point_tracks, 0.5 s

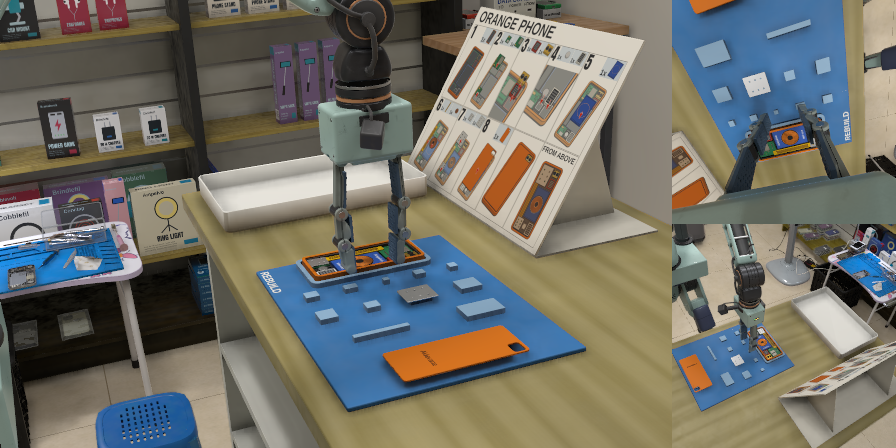R 44 30 1047, 7 93 37, -94 18 -28, 50. Camera 467, -7 -93 -36
0: (365.9, 153.6, 1.003)
1: (397.8, 242.7, 1.057)
2: (344.3, 253.5, 1.037)

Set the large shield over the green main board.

0: (411.2, 170.0, 0.965)
1: (442.0, 261.7, 1.019)
2: (387.4, 273.3, 0.999)
